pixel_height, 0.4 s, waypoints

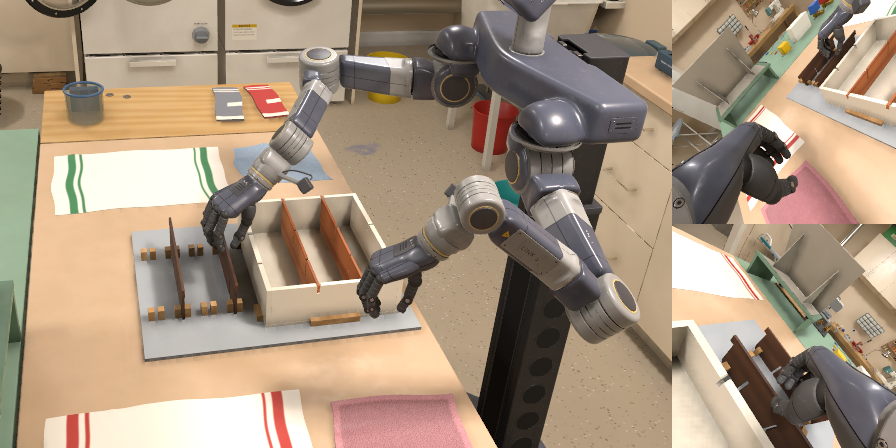R -158 902 1405, -18 98 -5, -77 -17 -61, 18, tips 15 31 125, 21 64 125, 4 64 125, -13 64 122, -28 66 110. L 139 800 1093, 0 100 0, 100 0 -9, 25, tips 15 -27 124, 21 -67 125, 4 -67 125, -12 -68 122, -28 -70 109. Base. Camera 1007, 3 51 86, 100 -7 0

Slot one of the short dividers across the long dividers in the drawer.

R227254078500500500486t499508500i500493500m500493500r500493500l500491499 Lt500500500i500500500m500500500r500500500l500500500
